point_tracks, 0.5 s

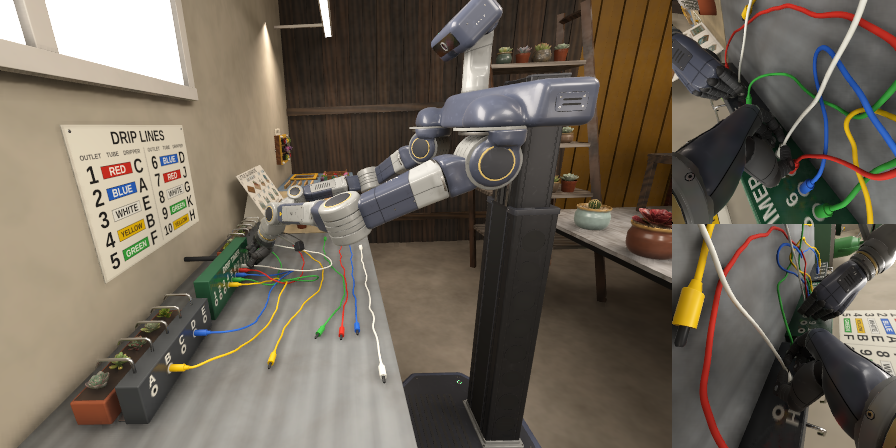R -276 86 1186, -64 73 24, -1 29 -96, 1, tips 19 35 105, 19 57 107, 6 43 69, -10 40 61, -21 40 55. L -279 140 1010, -65 76 1, -3 -1 -100, 0, tips 19 -35 105, 19 -57 107, 7 -43 69, -10 -41 61, -21 -39 56. Base. Camera 458, -4 -95 -30
0: (280.7, 222.3, 1.157)
1: (262.4, 244.7, 1.195)
2: (261.1, 246.7, 1.176)
3: (0.019, 0.035, 0.105)
4: (0.019, 0.057, 0.107)
5: (0.006, 0.043, 0.069)
6: (-0.010, 0.040, 0.061)
7: (-0.021, 0.040, 0.055)
10: (272.2, 238.1, 1.009)
11: (247.2, 266.9, 1.000)
12: (249.1, 266.1, 1.020)
13: (0.019, -0.035, 0.105)
14: (0.019, -0.057, 0.107)
15: (0.007, -0.043, 0.069)
16: (-0.010, -0.041, 0.061)
17: (-0.021, -0.039, 0.056)
base: (0.000, 0.000, 0.000)

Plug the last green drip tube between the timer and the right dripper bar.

0: (280.6, 222.2, 1.157)
1: (262.5, 244.1, 1.200)
2: (260.6, 247.0, 1.172)
3: (0.018, 0.029, 0.106)
4: (0.017, 0.065, 0.108)
5: (0.006, 0.044, 0.075)
6: (-0.010, 0.040, 0.066)
7: (-0.021, 0.040, 0.059)
10: (271.7, 238.2, 1.008)
11: (246.2, 267.3, 0.995)
12: (249.0, 266.1, 1.024)
13: (0.017, -0.029, 0.107)
14: (0.018, -0.065, 0.108)
15: (0.006, -0.043, 0.074)
16: (-0.010, -0.040, 0.066)
17: (-0.021, -0.039, 0.059)
